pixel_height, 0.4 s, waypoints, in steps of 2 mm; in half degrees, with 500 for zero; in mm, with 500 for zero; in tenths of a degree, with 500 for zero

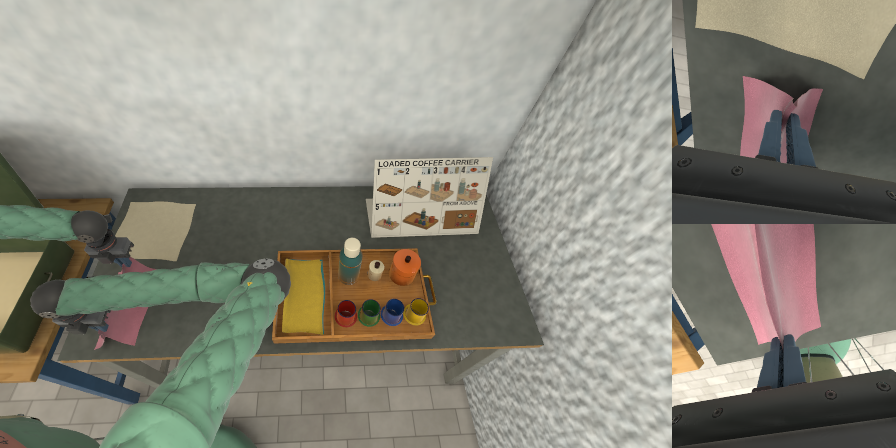R -646 986 317, -1 100 0, 100 1 3, 2. L -653 986 526, 0 100 0, 100 0 4, 8. Base. Camera 1902, 2 82 58, 100 -3 0

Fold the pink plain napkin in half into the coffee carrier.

R097320483500499499503 L121254483499500500500 B500500500
